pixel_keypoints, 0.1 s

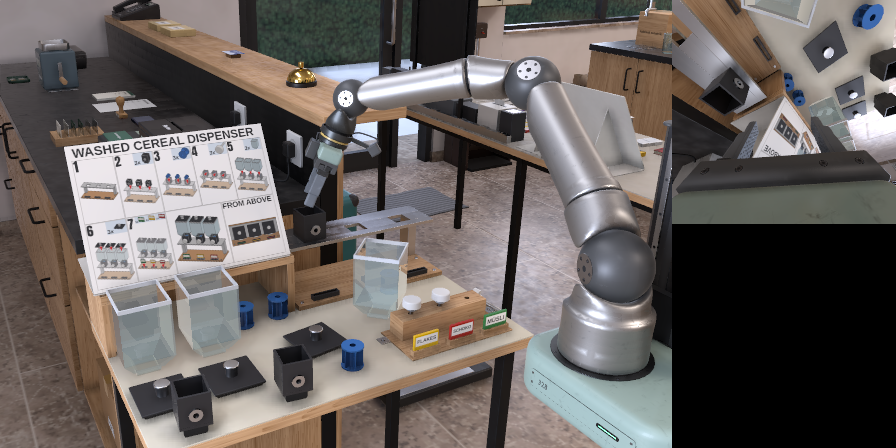R -55 -64 1553, -39 87 31, 3 35 -93, 76. Base. Camera 809, 0 -93 -38

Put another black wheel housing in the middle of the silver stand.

R493398474476463479468485478
